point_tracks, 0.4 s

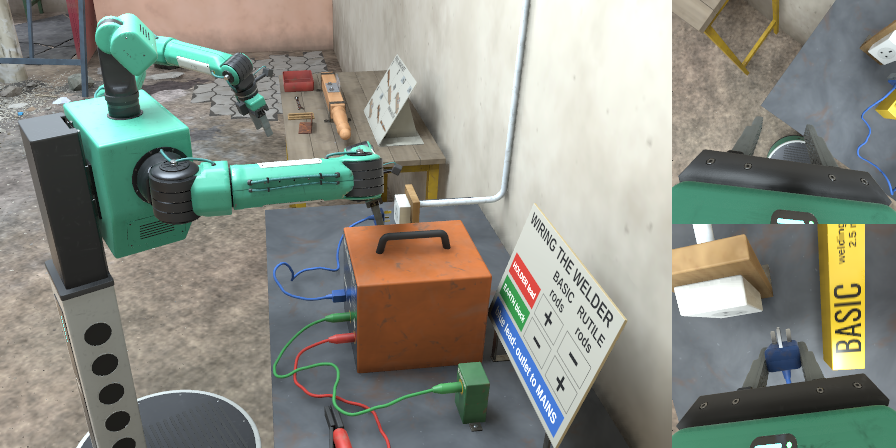R 123 -17 1998, 28 82 50, 13 48 -87, 40. L -220 -290 2083, 30 73 62, 53 41 -74, 60. Base. Camera 1089, -1 -87 -49
0: (366.8, 182.2, 1.938)
1: (375.5, 212.4, 2.024)
2: (379.1, 222.2, 1.973)
10: (247.5, 94.1, 2.009)
11: (268.5, 131.5, 2.054)
12: (256.5, 123.4, 2.113)
base: (0.000, 0.000, 0.000)

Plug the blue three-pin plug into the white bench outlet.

0: (365.3, 180.4, 1.956)
1: (373.9, 211.1, 2.038)
2: (376.9, 219.3, 1.995)
10: (247.6, 94.1, 2.009)
11: (268.5, 131.6, 2.054)
12: (256.6, 123.5, 2.113)
